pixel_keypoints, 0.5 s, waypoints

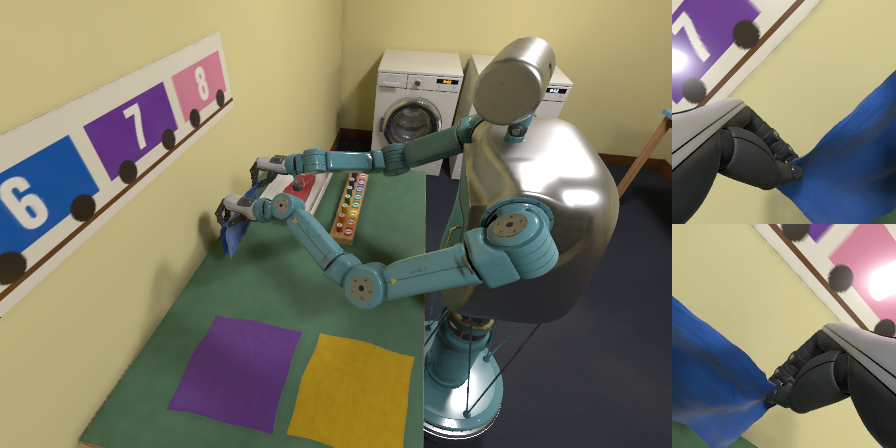R -260 -134 1093, -56 52 64, -79 -56 -23, 0, tips 15 38 125, 22 50 126, 5 50 126. L -308 -8 946, -56 52 64, 79 57 24, 0, tips 15 -36 125, 20 -50 125, 3 -49 126. Base. Camera 818, 1 -75 -66

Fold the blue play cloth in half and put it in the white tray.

R436402500t502516494i498489495m500495497 L407458500394497500388491500t501482494i499512495m501505497 B505354499
